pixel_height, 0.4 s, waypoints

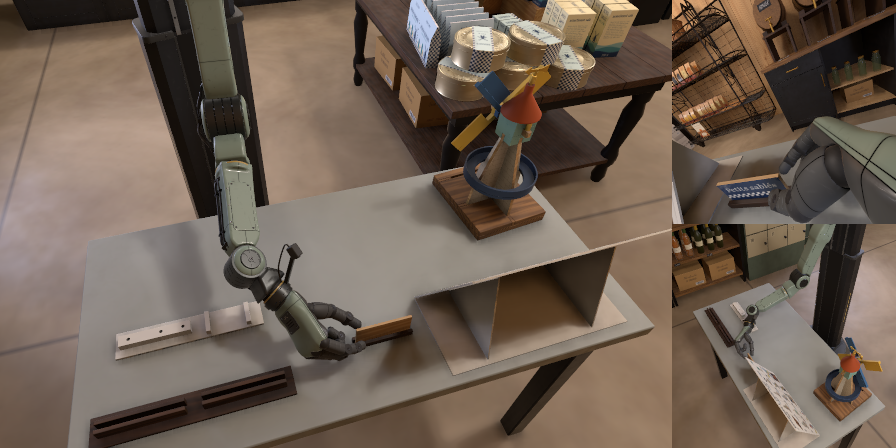R 43 831 458, 83 53 16, 14 8 -99, 13, tips 19 33 149, 21 79 150, 8 53 89, -13 48 79. Camera 876, 0 74 68, 100 0 0

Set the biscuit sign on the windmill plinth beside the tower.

R355334046500500500493t500506500i500494500m500500500r500500500
